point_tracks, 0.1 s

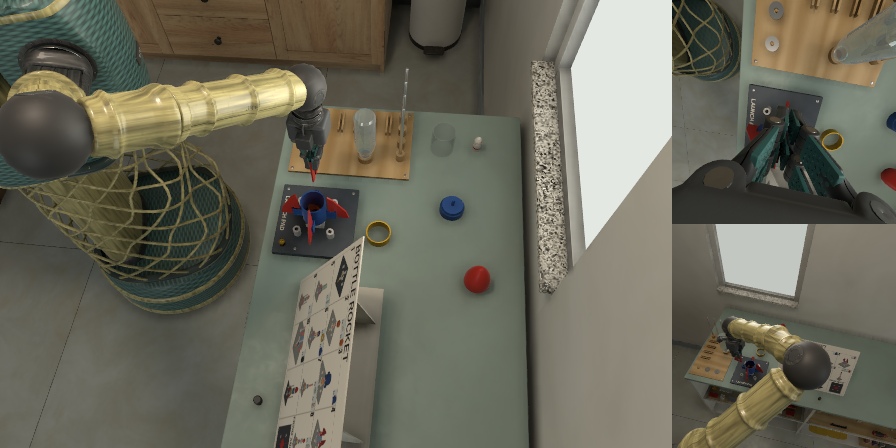R -50 -150 1284, 5 46 89, 97 19 -15, 3. Base. Camera 1236, -6 -47 -88
0: (307.8, 122.7, 1.178)
1: (307.7, 154.8, 1.286)
2: (317.6, 156.6, 1.282)
base: (0.000, 0.000, 0.000)

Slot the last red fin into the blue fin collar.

0: (309.4, 132.6, 1.190)
1: (309.5, 164.4, 1.297)
2: (318.2, 165.2, 1.295)
